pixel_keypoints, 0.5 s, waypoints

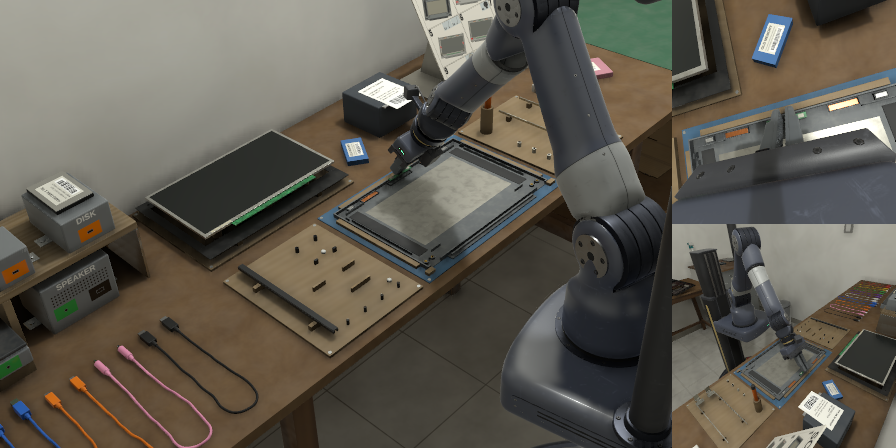R 124 -114 1758, -34 42 84, 72 -46 52, 7. Camera 1816, -7 -79 -60

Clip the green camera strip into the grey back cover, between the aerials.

R588369501556420500568410502
